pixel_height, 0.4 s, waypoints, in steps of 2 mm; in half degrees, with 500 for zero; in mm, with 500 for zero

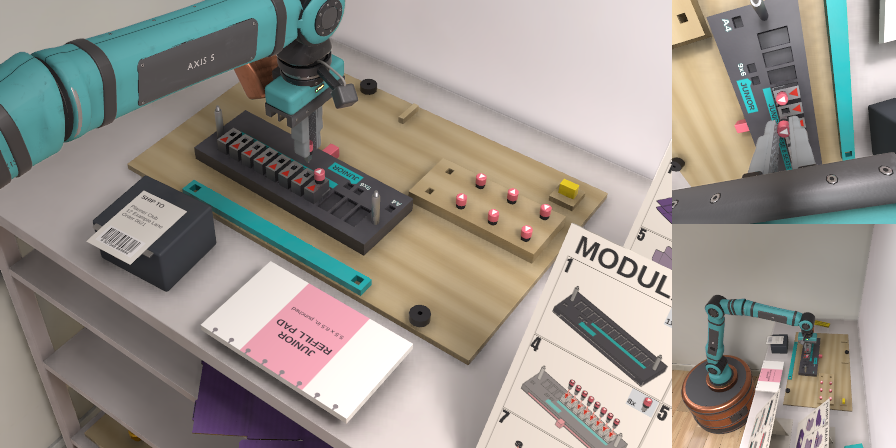R -46 888 1037, 0 100 0, -62 0 -78, 14. Camera 1820, -1 71 70, 100 1 0

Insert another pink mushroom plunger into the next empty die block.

R305148460500500500495
